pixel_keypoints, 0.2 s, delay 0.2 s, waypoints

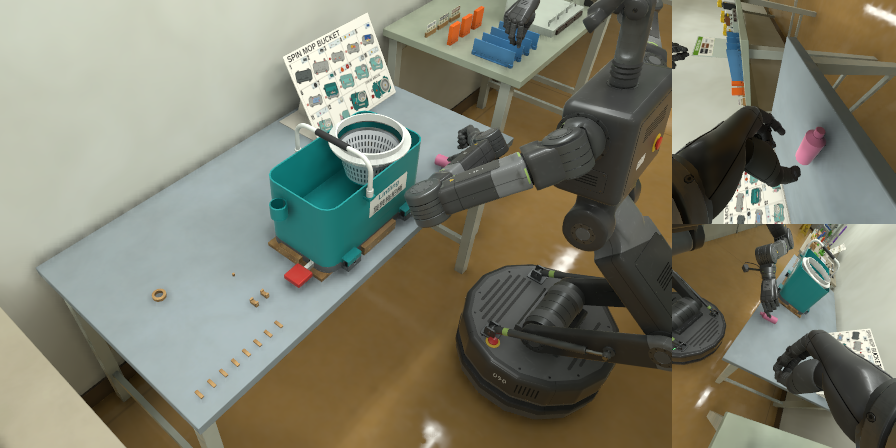R 577 -577 1794, 0 70 71, -70 51 -50, 0, tips 16 43 124, 24 52 125, 6 49 125, -10 42 60, -21 40 55. L 372 -222 1745, -59 24 77, -53 60 -60, 37, tips 15 -11 124, 15 -82 126, 6 -44 74, -10 -40 66, -22 -39 60. Base. Camera 1848, 0 -71 -71

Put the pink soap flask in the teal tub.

R688173500t500503499i500498499m499500500r500500500l500500500 L646385515613412515620398515t500500500i500500500m499500500r500500500l501500500 B500499500
